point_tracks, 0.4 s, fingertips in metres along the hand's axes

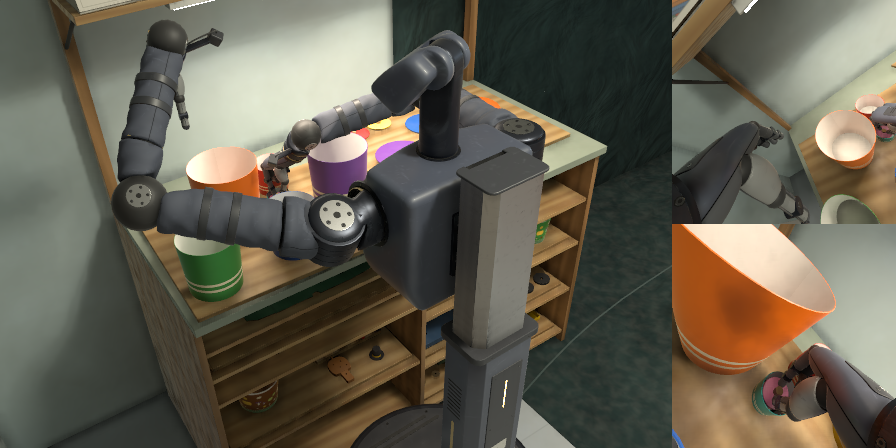R -152 -83 1810, 5 81 59, -79 -33 52, 4, tips 14 33 125, 16 60 126, 6 44 67, -10 42 59, -21 40 53. L -339 -231 1451, 6 80 59, 55 47 -69, 96, tips 15 12 123, 21 -106 124, 4 -106 125, -13 -107 122, -28 -104 102. Base. Camera 1056, -6 -80 -59
0: (271.8, 151.6, 1.739)
1: (280.2, 192.8, 1.804)
2: (273.4, 190.0, 1.816)
3 thumb: (0.014, 0.033, 0.125)
4 index: (0.016, 0.060, 0.126)
5 middle: (0.006, 0.044, 0.067)
6 ring: (-0.010, 0.042, 0.059)
7 little: (-0.021, 0.040, 0.053)
10: (161.4, 58.6, 1.380)
11: (184.2, 122.9, 1.410)
12: (163.0, 103.1, 1.491)
13 thumb: (0.015, 0.012, 0.123)
14 index: (0.021, -0.106, 0.124)
15 middle: (0.004, -0.106, 0.125)
16 ring: (-0.013, -0.107, 0.122)
17 little: (-0.028, -0.104, 0.102)
base: (0.000, 0.000, 0.000)

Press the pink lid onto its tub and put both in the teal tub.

0: (271.0, 141.6, 1.722)
1: (281.3, 184.2, 1.783)
2: (270.9, 180.0, 1.803)
3 thumb: (0.014, 0.025, 0.125)
4 index: (0.015, 0.069, 0.126)
5 middle: (0.006, 0.044, 0.069)
6 ring: (-0.010, 0.041, 0.063)
7 little: (-0.021, 0.040, 0.055)
10: (161.5, 58.5, 1.380)
11: (184.3, 122.8, 1.410)
12: (163.1, 103.0, 1.491)
